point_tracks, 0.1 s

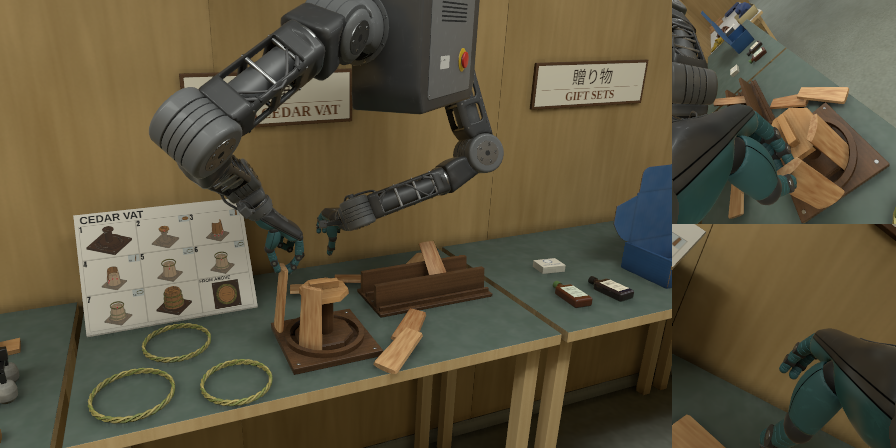R -28 43 1499, -20 73 66, -27 -69 68, 70, tips 15 4 125, 23 89 126, 7 89 125, -10 40 66. L -118 97 1205, -11 93 35, -95 1 -31, 7, tips 15 -36 123, 23 -59 124, 6 -58 125, -10 -43 56. Base. Camera 692, -1 -94 -33
0: (333.2, 206.3, 1.420)
1: (329.0, 250.3, 1.469)
2: (320.8, 227.5, 1.530)
3: (0.015, 0.004, 0.125)
4: (0.023, 0.089, 0.126)
5: (0.007, 0.089, 0.125)
6: (-0.010, 0.040, 0.066)
10: (286.0, 216.2, 1.162)
11: (276.0, 266.8, 1.200)
12: (288.1, 266.4, 1.209)
13: (0.015, -0.036, 0.123)
14: (0.023, -0.059, 0.124)
15: (0.006, -0.058, 0.125)
16: (-0.010, -0.043, 0.056)
base: (0.000, 0.000, 0.000)

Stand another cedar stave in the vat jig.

0: (321.2, 215.3, 1.444)
1: (320.6, 261.8, 1.468)
2: (315.7, 243.7, 1.543)
5: (0.007, 0.090, 0.126)
6: (-0.009, 0.040, 0.066)
10: (291.2, 216.8, 1.161)
11: (283.8, 268.9, 1.193)
12: (292.6, 268.4, 1.200)
13: (0.017, -0.056, 0.115)
14: (0.022, -0.049, 0.121)
15: (0.005, -0.048, 0.120)
